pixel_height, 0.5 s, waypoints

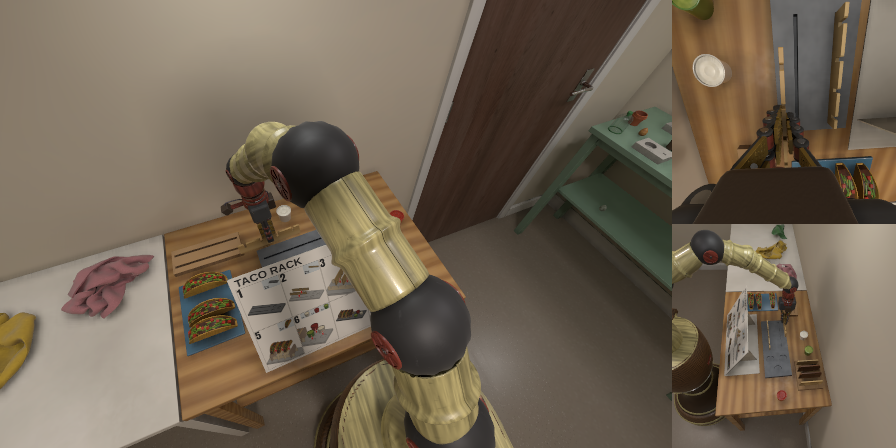R -207 798 545, 5 100 -3, 40 -4 -92, 5. Base. Camera 887, 0 80 60, 100 0 0

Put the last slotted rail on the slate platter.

R291239070499500497495 B500500500
